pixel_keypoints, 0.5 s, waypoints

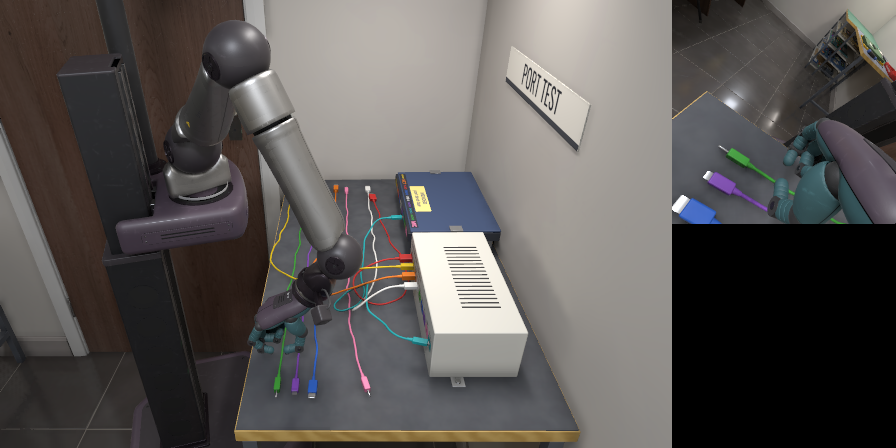R -104 239 914, 1 85 52, -100 1 2, 7, tips 18 31 107, 18 63 108, 6 44 74, -10 40 66, -21 39 59. Base. Camera 710, -1 -85 -52

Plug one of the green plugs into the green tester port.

R438655491449727493438727493t500500500i500500500m500500500r500500500l500500500
